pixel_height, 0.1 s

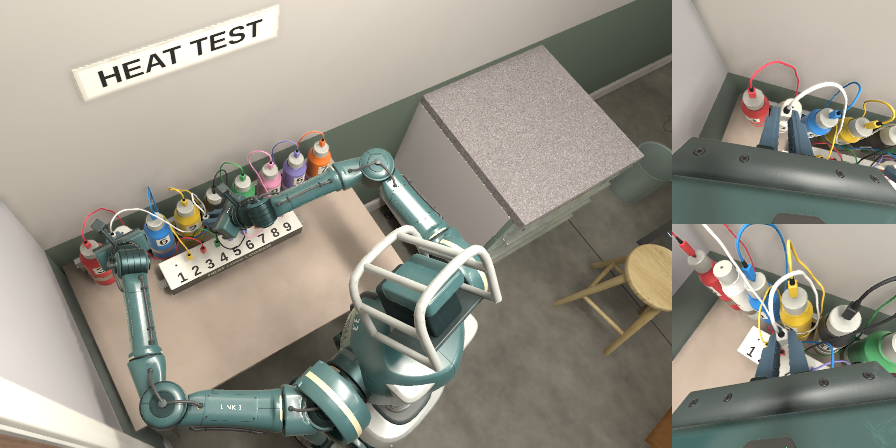R -146 1318 646, -67 71 22, 32 0 95, 13. L -357 1254 545, -41 71 57, 82 1 58, 13. Base. Camera 1545, 13 89 44, 99 -15 0

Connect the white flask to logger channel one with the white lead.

R195238198502501504487 L117238282503499502487 B500500500
